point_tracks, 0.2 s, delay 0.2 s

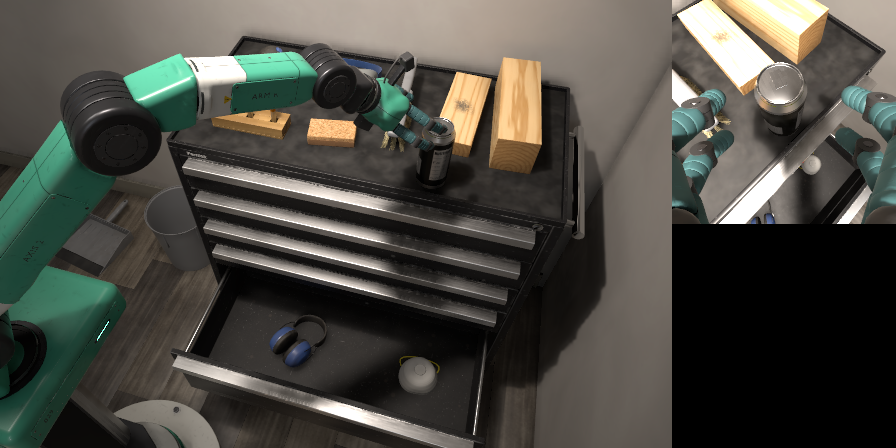R 150 -190 942, 66 11 74, 50 67 -54, 86, tips 18 -51 147, 18 51 146, -18 51 147, -18 -51 147. Camera 1552, -1 -62 -78
0: (377.4, 100.6, 0.853)
1: (400.4, 103.4, 0.970)
2: (434.2, 136.0, 0.913)
3: (0.018, -0.051, 0.147)
4: (0.018, 0.051, 0.146)
5: (-0.018, 0.051, 0.147)
6: (-0.018, -0.051, 0.147)

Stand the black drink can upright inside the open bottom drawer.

0: (388.6, 114.1, 0.894)
1: (409.3, 115.2, 1.011)
2: (442.3, 147.2, 0.954)
5: (-0.018, 0.051, 0.146)
